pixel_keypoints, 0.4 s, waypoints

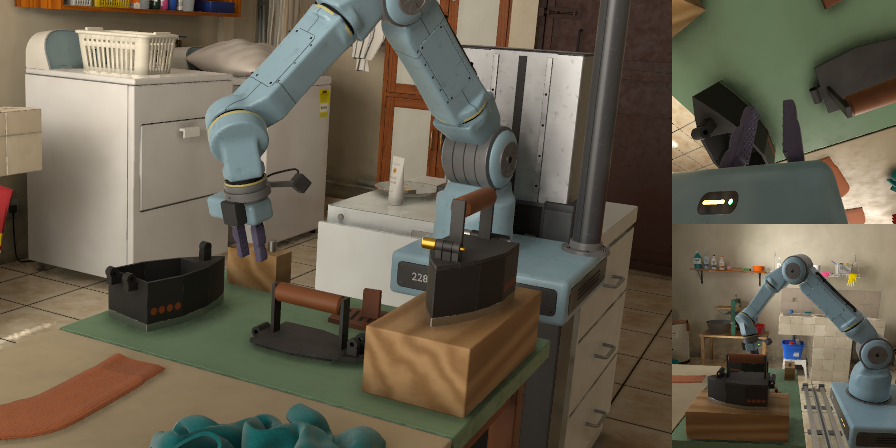R -118 43 1395, 13 93 35, 73 15 -67, 30. Base. Camera 467, 6 -97 -22

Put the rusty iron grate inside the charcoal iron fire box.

R506450526514560515526568506 B500500500
